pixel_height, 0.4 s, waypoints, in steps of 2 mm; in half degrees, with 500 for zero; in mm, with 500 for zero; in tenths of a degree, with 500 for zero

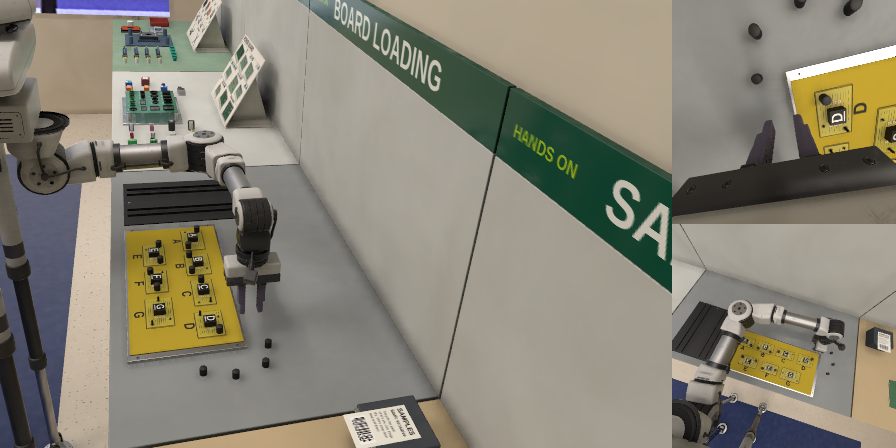R -113 815 1085, -1 100 0, -95 -1 -30, 27. Base. Camera 1729, 4 48 88, 100 -9 0

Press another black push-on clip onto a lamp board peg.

R268328449500500499500 B500500500
